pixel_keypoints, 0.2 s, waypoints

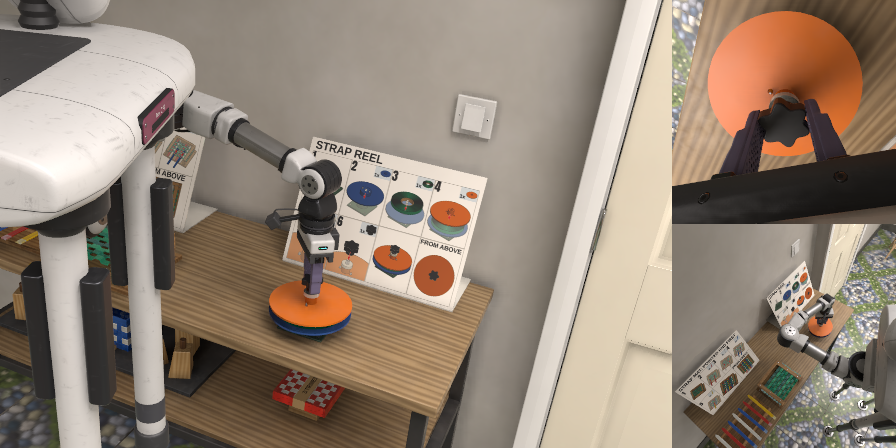R -49 116 1496, -8 90 44, -27 -44 85, 39. Base. Camera 872, 9 -89 -44

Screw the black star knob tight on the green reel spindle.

R479505500473593503479576497 B500500500
